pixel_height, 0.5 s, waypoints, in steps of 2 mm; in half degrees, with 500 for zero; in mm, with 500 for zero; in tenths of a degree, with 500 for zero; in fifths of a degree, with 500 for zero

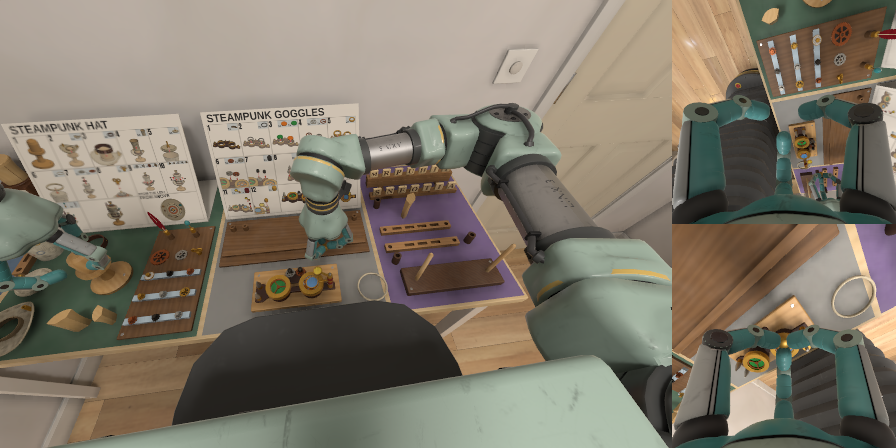R -25 476 302, -1 100 1, 50 1 -87, 9, tips 0 -13 132, 11 6 132, -10 6 132. L -413 355 190, 0 100 0, -42 0 91, 36, tips 0 26 132, 23 -13 132, -23 -13 133. Base. Head -8 52. Camera 1389, 0 79 61, 100 0 0

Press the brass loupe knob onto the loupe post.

R328269451499500499491t500506496i492495495m507496495 L081264517500500500499t500499500i500500500m501500500 B500500500
